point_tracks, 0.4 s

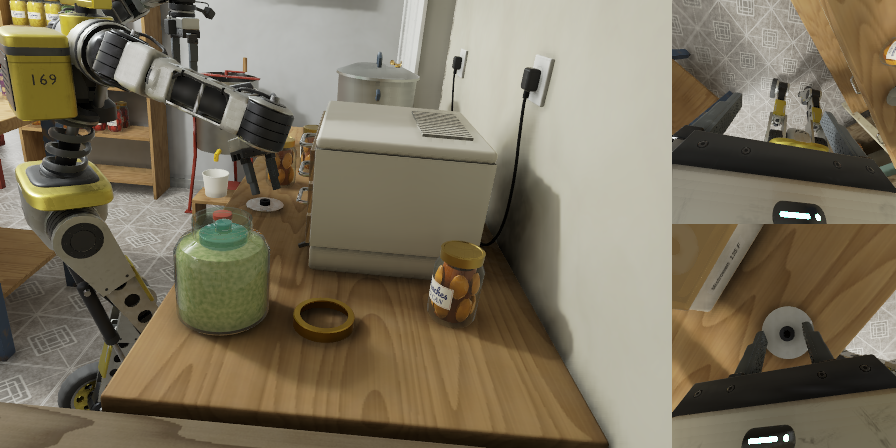R -163 -85 1170, 24 97 11, -69 25 -68, 50. L -411 -434 1375, -8 91 41, 59 37 -72, 110. Base. Camera 459, 8 -91 -41
0: (251.4, 135.0, 1.157)
1: (276.3, 183.1, 1.194)
2: (252.5, 189.1, 1.147)
10: (181.8, 16.0, 1.326)
11: (193.1, 67.1, 1.328)
12: (175.0, 60.2, 1.422)
base: (0.000, 0.000, 0.000)

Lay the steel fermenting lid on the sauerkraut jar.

0: (250.7, 145.2, 1.166)
1: (275.2, 192.8, 1.202)
2: (251.6, 198.9, 1.155)
10: (181.8, 16.1, 1.326)
11: (193.1, 67.1, 1.329)
12: (175.0, 60.2, 1.422)
